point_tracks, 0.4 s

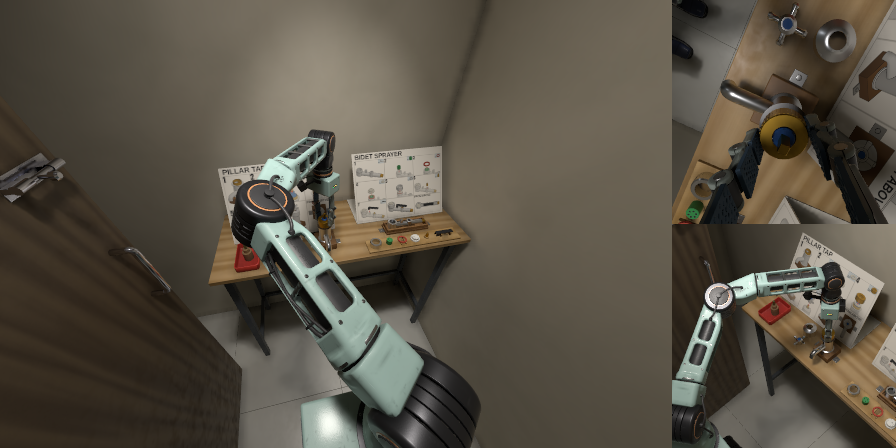R -43 -24 830, -1 75 66, -81 -39 44, 47. Base. Camera 673, 0 -75 -67
0: (322.3, 188.9, 0.750)
1: (330.7, 219.9, 0.815)
2: (316.3, 213.0, 0.844)
base: (0.000, 0.000, 0.000)

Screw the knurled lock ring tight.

0: (322.3, 188.7, 0.751)
1: (326.4, 220.9, 0.811)
2: (320.4, 211.8, 0.850)
